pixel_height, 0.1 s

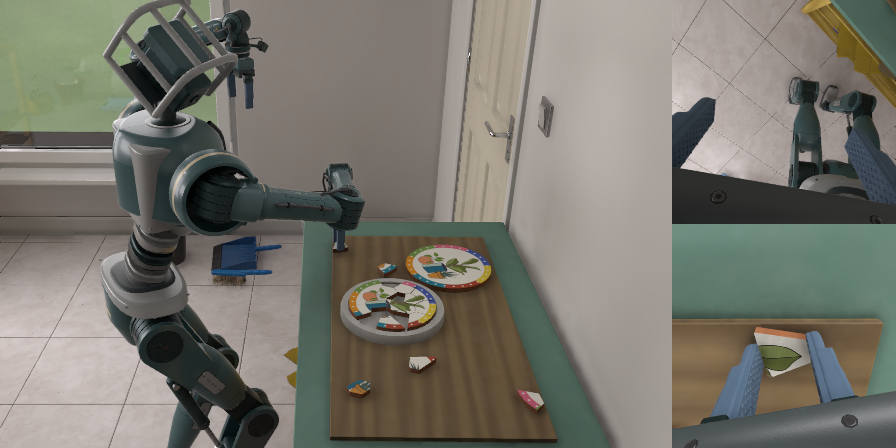R 20 998 1789, 1 100 0, -22 0 97, 38. L -259 634 1956, 1 100 -1, 50 -1 -87, 110. Base. Camera 1033, 1 47 89, 100 -1 0

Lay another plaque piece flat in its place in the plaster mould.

R338239040500500500492 L240097399 B500500500
